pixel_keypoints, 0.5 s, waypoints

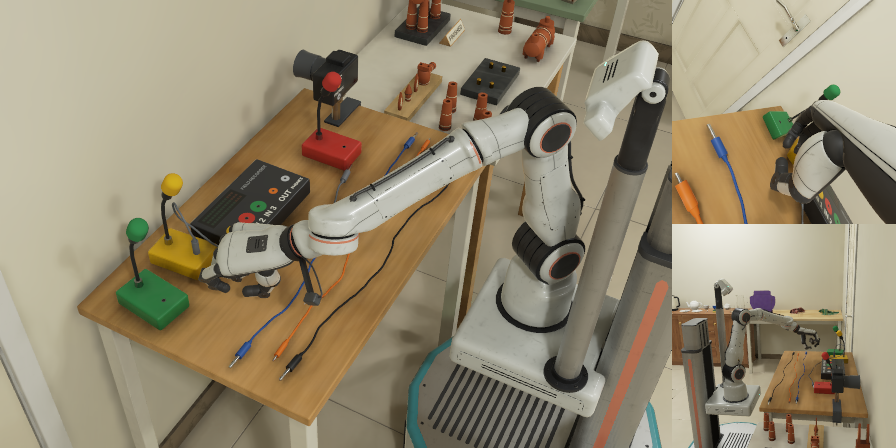R -194 130 1604, -23 50 84, -97 -19 -16, 9, tips 25 45 155, 25 89 157, 9 62 105, -14 57 94, -31 56 85. Base. Camera 1266, 0 -73 -69

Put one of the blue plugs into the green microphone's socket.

R422559512422637487405627494t500500500i500500500m500500500r500500500l500500500 B500500500
